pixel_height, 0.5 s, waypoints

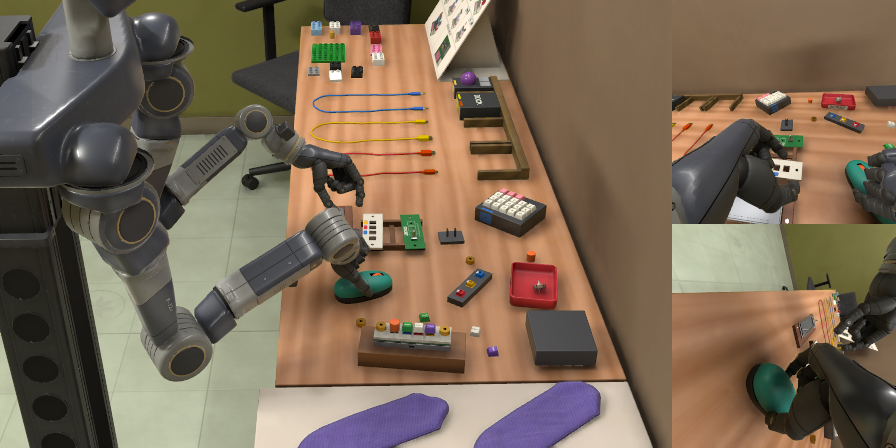R 25 1035 1458, 49 86 16, -36 3 93, 31, tips 16 15 124, 14 77 125, 7 45 63, -10 43 56, -22 42 51. L 2 957 1602, 32 84 -43, -90 13 -42, 20, tips 15 -23 124, 15 -72 125, 6 -44 74, -10 -41 66, -21 -39 59. Base. Camera 1062, -1 53 85, 100 2 0

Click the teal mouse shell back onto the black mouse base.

R360290008499506500485t502532492i505469491m500500500r500500500l501500500 L345204106500500500501t500500500i500500500m500500500r500500500l500500500 B500500500
